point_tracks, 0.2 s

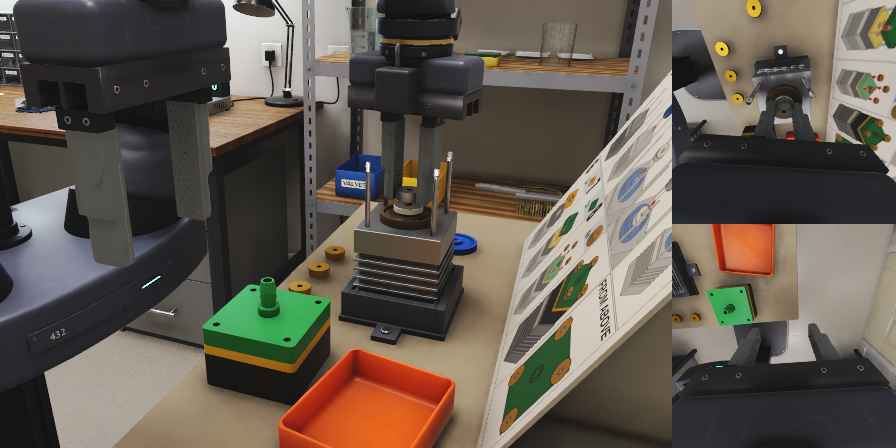R -105 -3 347, -1 93 37, -36 34 -87, 65. L 69 -35 559, 0 93 37, 84 20 -50, 22. Camera 301, 0 -93 -37
0: (130.4, -1.4, 0.302)
1: (196.1, 195.9, 0.383)
2: (105.0, 244.7, 0.310)
10: (414.7, 54.9, 0.515)
11: (429.0, 190.0, 0.549)
12: (388.4, 182.5, 0.570)

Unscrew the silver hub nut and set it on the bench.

0: (130.5, -2.2, 0.303)
1: (196.2, 195.3, 0.383)
2: (105.3, 243.9, 0.310)
10: (414.9, 52.0, 0.514)
11: (419.2, 184.3, 0.557)
12: (397.7, 183.2, 0.560)
